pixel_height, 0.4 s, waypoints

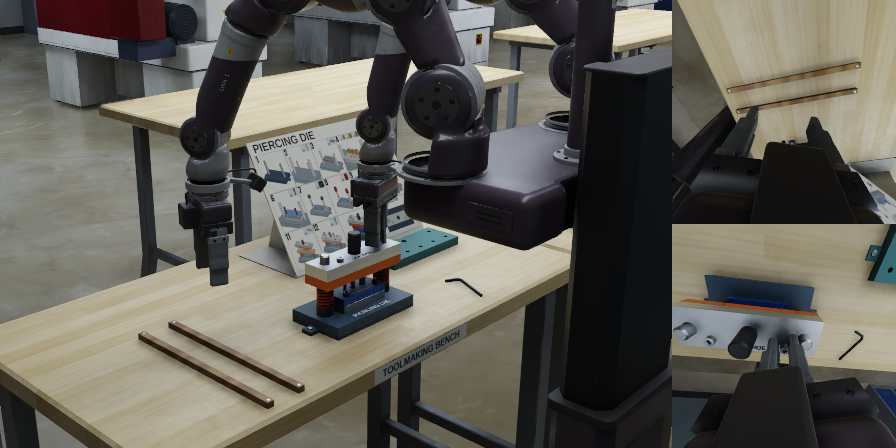R 73 593 1618, 1 100 0, 46 0 89, 16. L -202 551 1361, -1 100 1, -41 -1 91, 70. Base. Camera 736, 0 33 94, 100 0 0

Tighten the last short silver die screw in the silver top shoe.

R374238142500400501500 B500500500
